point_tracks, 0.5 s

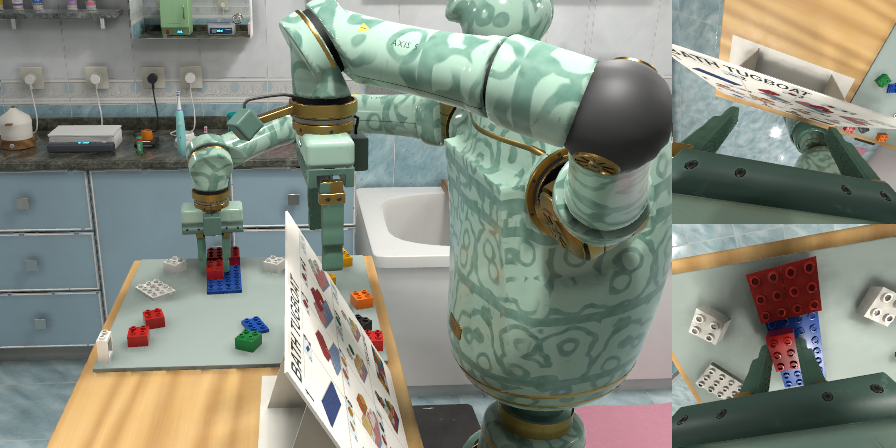R -230 78 1456, -1 94 35, 99 -5 14, 31. L -13 15 830, 0 94 35, -15 -34 93, 110. Base. Camera 619, 0 -94 -35
0: (210.7, 204.5, 1.413)
1: (200.4, 264.9, 1.452)
2: (227.3, 263.5, 1.459)
10: (322.4, 127.9, 0.789)
11: (316.1, 216.4, 0.891)
12: (332.0, 259.6, 0.770)
base: (0.000, 0.000, 0.000)

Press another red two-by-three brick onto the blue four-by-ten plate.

0: (211.2, 211.6, 1.419)
1: (203.9, 271.4, 1.458)
2: (224.8, 270.3, 1.464)
10: (322.6, 128.1, 0.789)
11: (316.2, 216.5, 0.891)
12: (332.1, 259.8, 0.770)
